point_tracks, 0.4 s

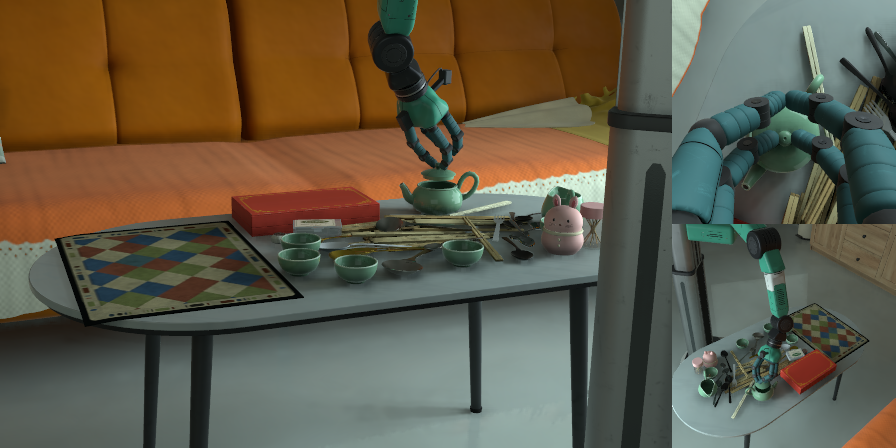R 197 -127 1827, 42 70 58, 66 20 -72, 0, tips 18 -5 146, 18 8 146, -18 13 147, -18 -12 147. Camera 481, 0 -96 -27
0: (418.1, 103.9, 1.758)
1: (438.1, 153.3, 1.834)
2: (446.1, 155.0, 1.820)
3: (0.018, -0.005, 0.146)
4: (0.018, 0.008, 0.146)
5: (-0.018, 0.013, 0.147)
6: (-0.018, -0.012, 0.147)

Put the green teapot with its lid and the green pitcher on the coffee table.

0: (417.2, 117.2, 1.768)
1: (437.0, 165.6, 1.845)
2: (444.9, 167.4, 1.830)
3: (0.018, -0.002, 0.145)
4: (0.018, 0.004, 0.145)
5: (-0.018, 0.006, 0.144)
6: (-0.018, -0.005, 0.144)
